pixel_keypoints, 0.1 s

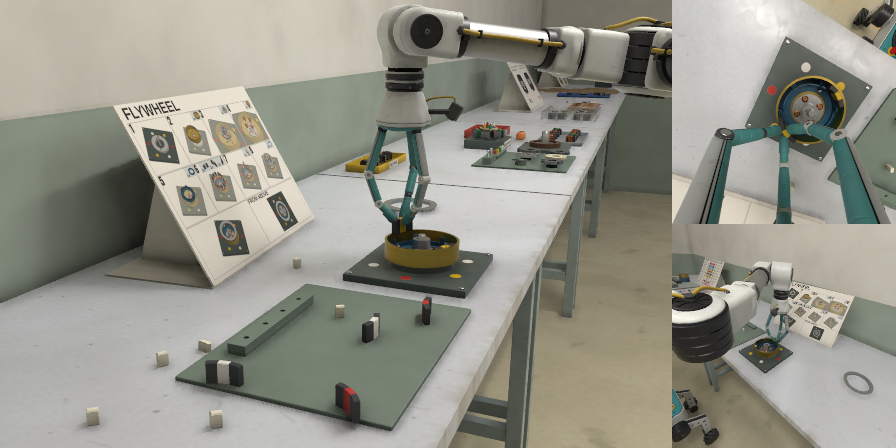R 105 -12 1125, 0 96 26, -45 23 -86, 8, tips 0 -10 198, 10 5 199, -8 5 199. Base. Camera 356, 0 -96 -26

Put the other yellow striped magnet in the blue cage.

R565380501565487498561491504t500501500i494495498m502501500 B500500500
